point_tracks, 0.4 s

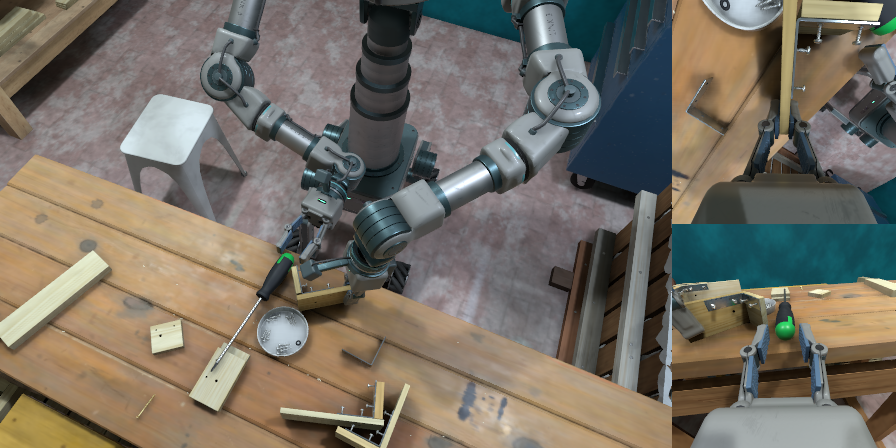R -80 50 909, -47 73 -49, -88 -41 24, 39. L 26 124 855, -18 54 82, -21 -84 50, 8. Base. Camera 1574, 2 -51 -86
0: (323.5, 204.0, 0.968)
1: (306.4, 255.8, 0.902)
2: (279.7, 242.7, 0.916)
10: (365.3, 260.8, 0.757)
11: (347.7, 285.4, 0.862)
12: (351.2, 299.5, 0.849)
base: (0.000, 0.000, 0.000)

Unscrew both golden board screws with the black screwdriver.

10: (370.0, 259.4, 0.758)
11: (352.3, 286.2, 0.862)
12: (354.9, 296.4, 0.852)
